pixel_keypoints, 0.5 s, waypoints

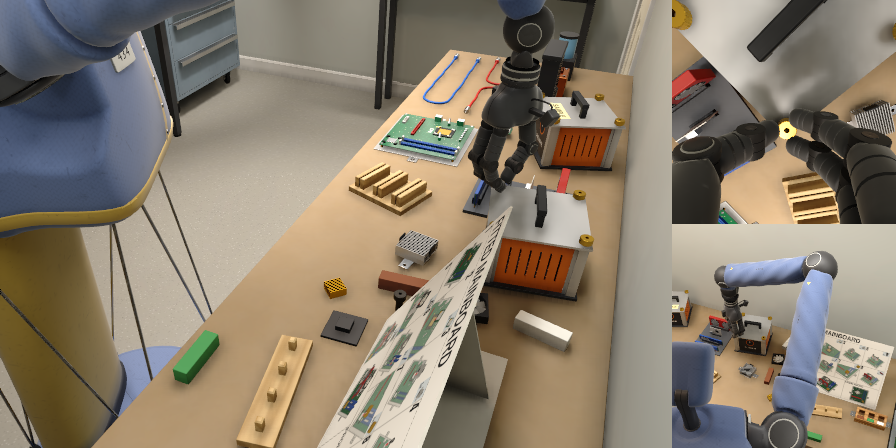R 299 -87 1045, 0 82 57, -87 28 -40, 7, tips 0 -16 176, 15 14 177, -15 13 177. Base. Camera 662, 1 -82 -57

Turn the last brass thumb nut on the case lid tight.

R674336499668430490657425508t500510496i500493498m500496499 B500500500
